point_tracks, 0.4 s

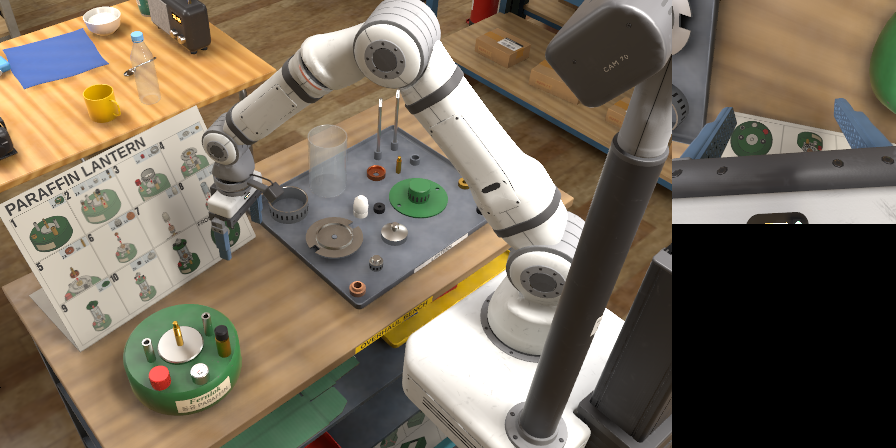R -179 20 1347, 0 73 69, -45 62 -65, 100. Base. Camera 1074, 0 -72 -69
0: (233.8, 184.9, 1.264)
1: (256.7, 214.3, 1.385)
2: (222.9, 254.0, 1.308)
base: (0.000, 0.000, 0.000)

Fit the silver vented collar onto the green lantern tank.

0: (258.9, 160.7, 1.348)
1: (274.0, 189.0, 1.472)
2: (252.6, 227.5, 1.389)
